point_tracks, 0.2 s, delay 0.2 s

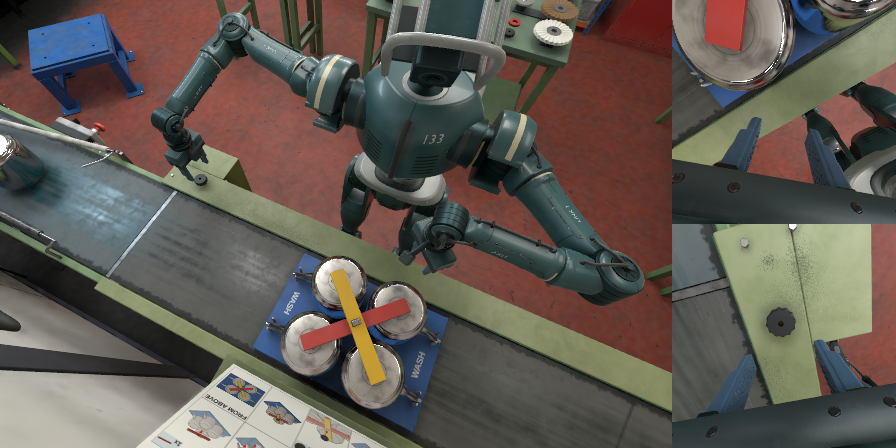R -443 -177 1053, 0 44 90, 43 -81 40, 66. L 213 88 815, -2 44 90, -34 -85 41, 50. Base. Camera 965, 1 -44 -90
0: (180.7, 142.7, 0.946)
1: (188.0, 177.7, 1.036)
2: (204.3, 157.8, 1.071)
10: (435.0, 239.3, 0.707)
11: (414.8, 246.2, 0.829)
12: (427.5, 271.5, 0.800)
base: (0.000, 0.000, 0.000)

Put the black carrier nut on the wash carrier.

0: (179.2, 141.5, 0.950)
1: (186.6, 176.4, 1.040)
2: (202.6, 156.5, 1.075)
10: (435.0, 239.4, 0.707)
11: (414.7, 246.3, 0.829)
12: (427.5, 271.7, 0.800)
